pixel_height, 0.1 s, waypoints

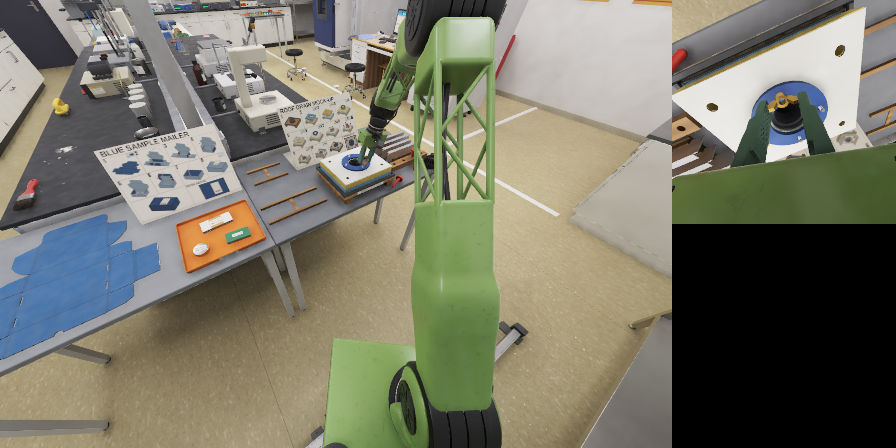R 125 566 866, -21 98 -2, -87 -20 -45, 35. Base. Head 5 49. Camera 704, 0 75 66, 100 0 0

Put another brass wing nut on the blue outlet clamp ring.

R362160138492499497495 B500500500
